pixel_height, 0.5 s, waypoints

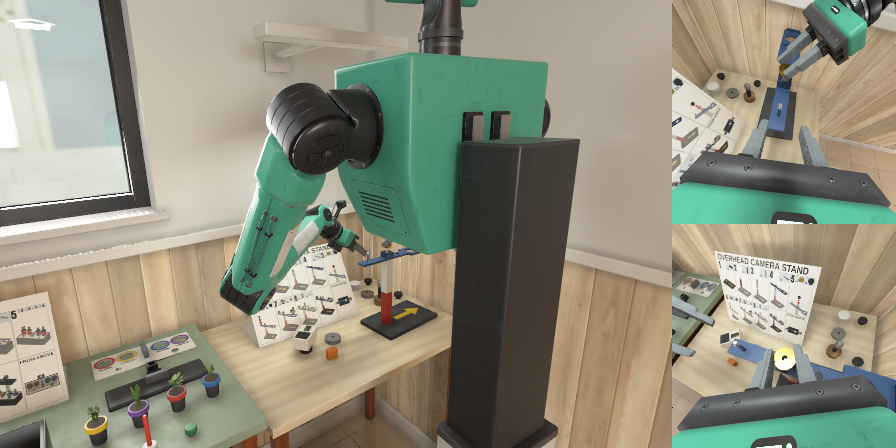R 168 437 1341, -67 68 31, 42 0 91, 29. L 60 430 1243, 59 64 48, 63 0 -78, 45. Base. Camera 766, -1 26 96, 100 3 0

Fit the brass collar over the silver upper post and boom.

R386244318500500500490 L357249337
